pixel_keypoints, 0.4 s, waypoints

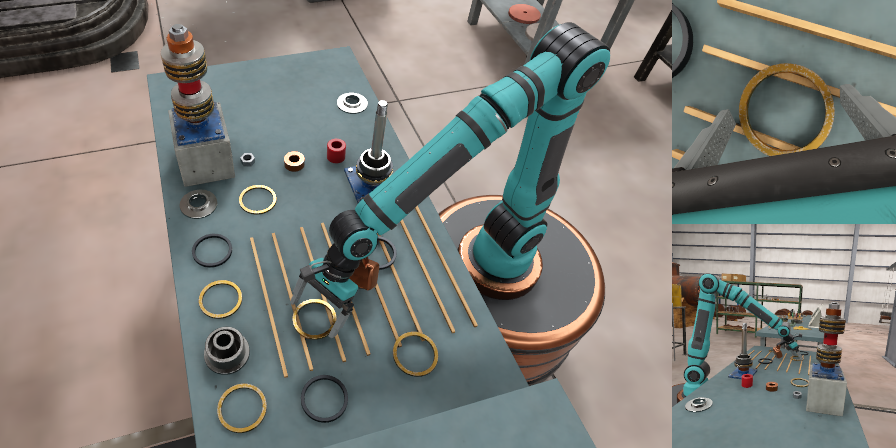R -48 205 1214, -38 81 44, -73 -55 39, 110. Camera 1111, 4 -62 -79

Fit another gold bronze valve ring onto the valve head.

R498574503
